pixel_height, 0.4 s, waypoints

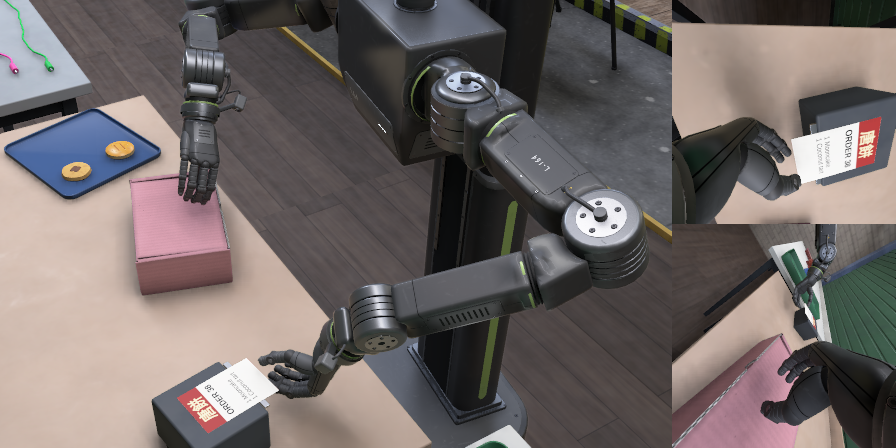R -233 879 1201, -31 94 -13, 32 -3 -95, 37, tips 17 15 105, 19 66 106, 3 65 105, -10 65 103, -23 67 92. L -87 910 820, -92 24 31, -23 -97 7, 24, tips 13 -21 104, 18 -58 105, 4 -58 105, -11 -58 102, -23 -60 92. Base. Camera 986, 0 62 78, 100 0 0

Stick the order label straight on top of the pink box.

R179163136500510500501t496499500i499499500r500500500l500500500 L256377076500500500501t500501500i500500500m500500500r500500500l500500500 B500500500
